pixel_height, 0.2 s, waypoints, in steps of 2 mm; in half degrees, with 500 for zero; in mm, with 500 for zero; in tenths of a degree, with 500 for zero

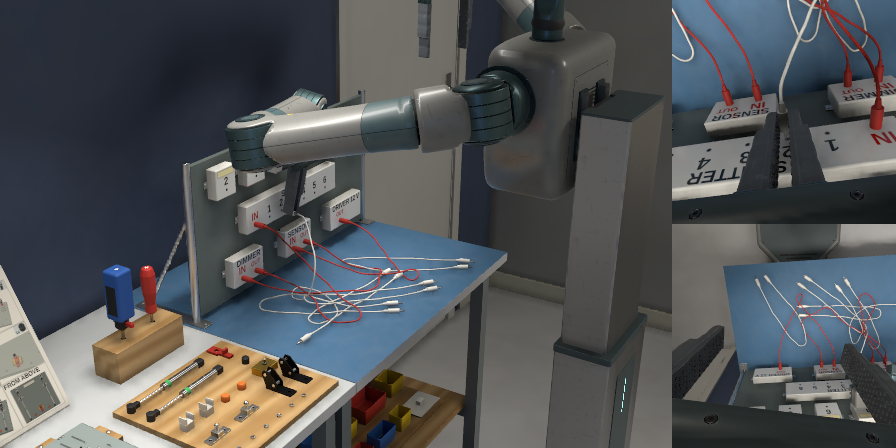R 240 442 2102, -1 100 1, -71 0 -71, 128. L -112 812 2062, -18 98 11, -55 0 -83, 11. Base. Camera 1909, 0 38 92, 100 1 0

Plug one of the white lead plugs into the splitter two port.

R443046733500500500500 L285204549500500500489 B500500500
